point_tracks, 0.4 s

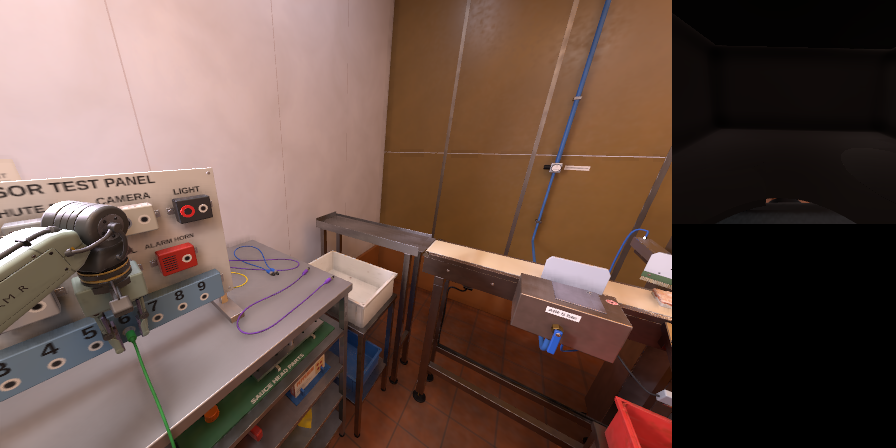R -417 221 454, -13 90 42, 63 -26 73, 28. Base. Head -22 19. Camera 1353, 0 -94 -33
0: (111.5, 285.9, 0.403)
1: (112.8, 339.5, 0.436)
2: (144.1, 324.9, 0.471)
base: (0.000, 0.000, 0.000)
head: (-0.391, 0.338)

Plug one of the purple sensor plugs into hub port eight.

0: (107.3, 273.4, 0.366)
1: (109.1, 333.0, 0.400)
2: (143.3, 317.7, 0.435)
